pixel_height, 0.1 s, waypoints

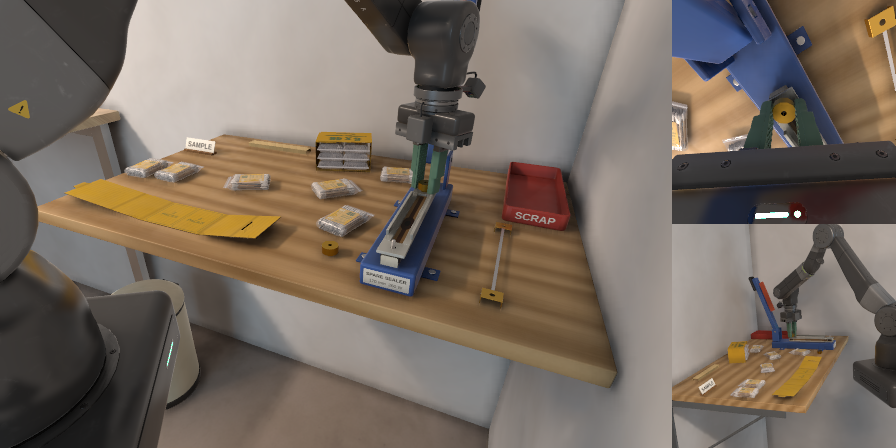R 151 241 592, 0 100 0, 65 0 -76, 22. Base. Camera 309, 0 47 88, 100 -1 0

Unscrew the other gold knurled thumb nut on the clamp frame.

R425182067500442500478 B500500500
